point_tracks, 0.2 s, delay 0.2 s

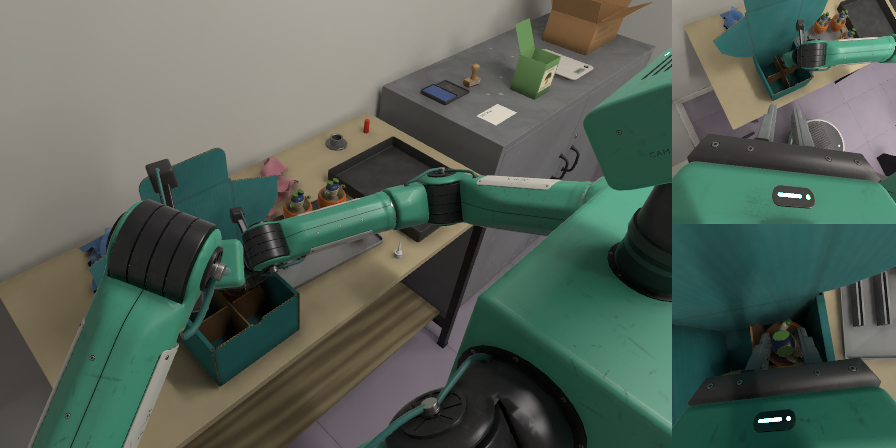R -214 111 1069, -42 34 84, 72 -44 54, 39. L -165 67 617, -11 21 97, 99 -7 13, 22. Base. Camera 906, 4 -74 -68
0: (250.9, 259.1, 0.968)
1: (223.6, 281.6, 1.053)
2: (246.6, 268.0, 1.085)
10: (184.5, 264.4, 0.500)
11: (219.2, 275.7, 0.620)
12: (184.3, 278.5, 0.614)
base: (0.000, 0.000, 0.000)

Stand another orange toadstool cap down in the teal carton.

0: (251.4, 256.0, 0.959)
1: (223.8, 279.0, 1.044)
2: (247.0, 265.3, 1.076)
10: (184.5, 264.5, 0.500)
11: (219.2, 275.7, 0.620)
12: (184.3, 278.6, 0.614)
base: (0.000, 0.000, 0.001)
